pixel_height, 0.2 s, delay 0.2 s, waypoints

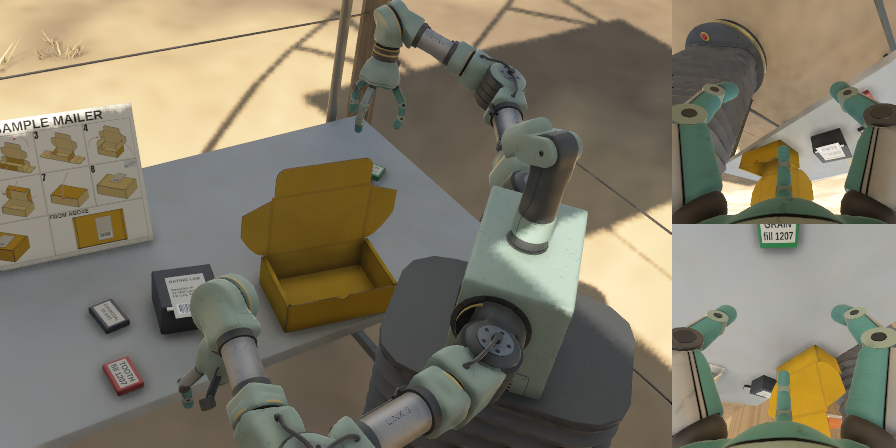R 212 1082 1778, -9 98 -18, 57 -10 -82, 115, tips 0 -65 147, 57 33 147, -57 33 147. L -38 1111 950, 5 98 18, -95 10 -29, 112, tips 0 64 147, 55 -32 147, -55 -32 147. Base. Camera 1291, 8 62 78, 99 -12 0

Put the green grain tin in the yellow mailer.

R369133142501499501501t500500500i501500500m500500500 L227391179500500501501t500500500i500500500m500500500 B500500500
